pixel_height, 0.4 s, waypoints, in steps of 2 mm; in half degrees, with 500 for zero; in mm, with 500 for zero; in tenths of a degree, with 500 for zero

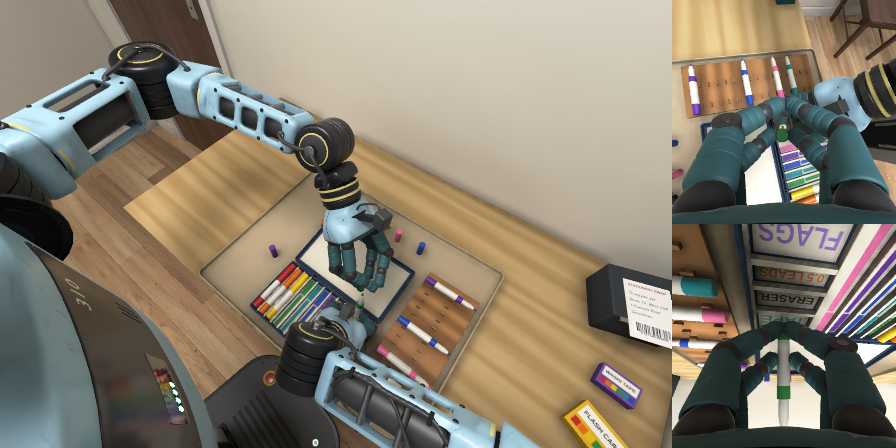R 11 598 177, 27 86 44, -86 0 52, 0, tips 19 -7 130, 19 6 130, -19 12 132, -19 -13 132. L 36 473 210, 28 77 -58, -78 -17 -60, 0, tips 19 7 130, 19 -6 130, -19 -15 131, -19 11 132. Base. Camera 1431, -3 83 56, 100 3 0

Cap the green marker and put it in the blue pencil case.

R351322416t500502499i500497498m500493497r500508497 L368288467499500501500t500499499i500503498m500506498r500494497 B500500500
